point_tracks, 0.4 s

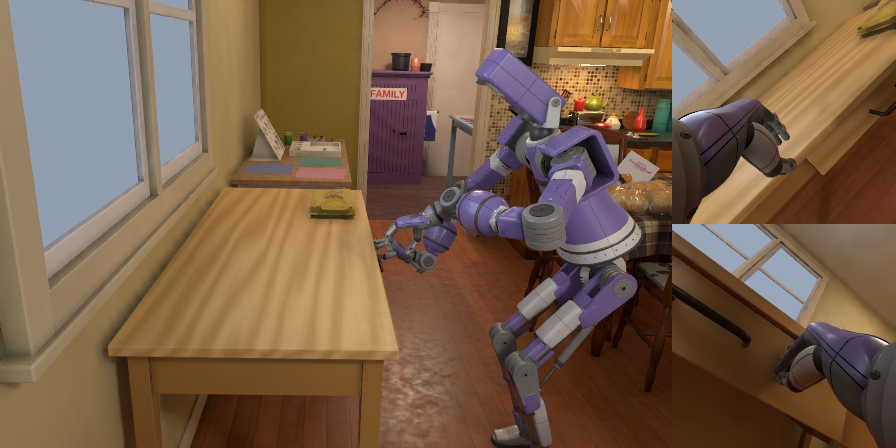R 133 115 2134, -94 32 9, -33 -90 -29, 0, tips 14 40 123, 22 50 124, 4 52 125, -12 51 121. L 192 73 1665, -27 89 36, 92 35 -18, 30, tips 15 -24 124, 21 -70 125, 4 -70 125, -13 -70 122. Base. Camera 1450, 2 -95 -30
0: (399.5, 243.0, 2.123)
1: (370.5, 255.2, 2.137)
2: (368.8, 250.6, 2.131)
3: (0.014, 0.040, 0.123)
4: (0.022, 0.050, 0.124)
5: (0.004, 0.052, 0.125)
6: (-0.012, 0.051, 0.121)
10: (411.9, 211.4, 1.622)
11: (406.9, 250.4, 1.661)
12: (391.1, 244.4, 1.670)
13: (0.015, -0.024, 0.124)
14: (0.021, -0.070, 0.125)
15: (0.004, -0.070, 0.125)
16: (-0.013, -0.070, 0.122)
base: (0.000, 0.000, 0.000)

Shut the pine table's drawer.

0: (396.3, 243.4, 2.121)
1: (367.4, 255.6, 2.137)
2: (365.7, 251.0, 2.132)
3: (0.015, 0.043, 0.122)
4: (0.021, 0.050, 0.125)
5: (0.004, 0.052, 0.124)
6: (-0.013, 0.051, 0.122)
10: (411.6, 211.5, 1.622)
11: (406.7, 250.6, 1.661)
12: (390.8, 244.5, 1.670)
13: (0.015, -0.025, 0.124)
16: (-0.013, -0.071, 0.122)
